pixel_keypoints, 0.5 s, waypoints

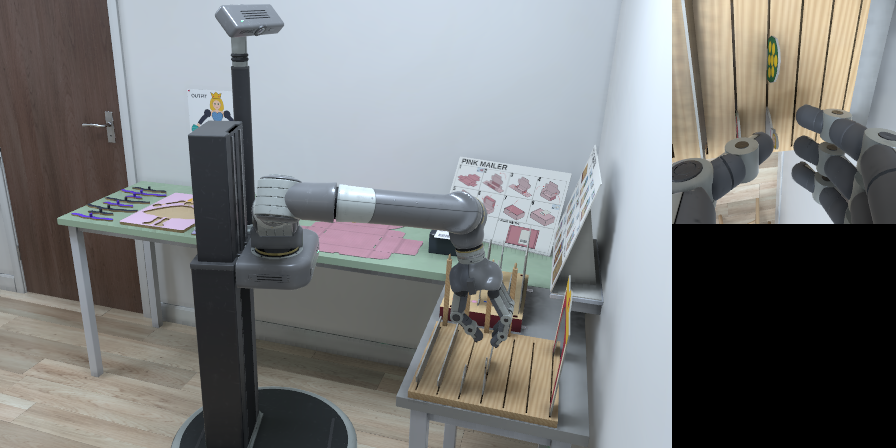R 334 238 1394, 25 93 26, 91 -13 -39, 18, tips 0 -22 176, 30 19 178, 0 19 178, -30 19 178. Base. Camera 858, 0 -94 -35

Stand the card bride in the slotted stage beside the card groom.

R638606494638681495658679493t500500500i500500500m500500500r500499500 B500500500
